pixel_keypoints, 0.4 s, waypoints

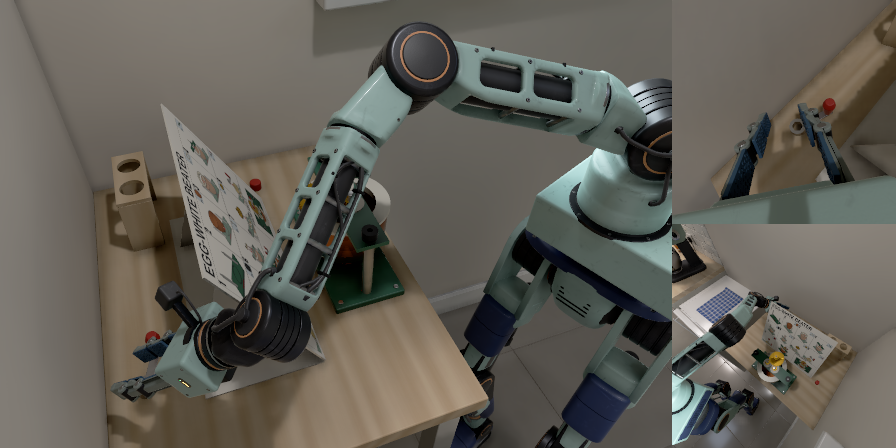R -278 205 761, -74 33 59, 26 -67 70, 48. Base. Camera 758, 0 -72 -69

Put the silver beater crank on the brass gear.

R354690548295745543318687541
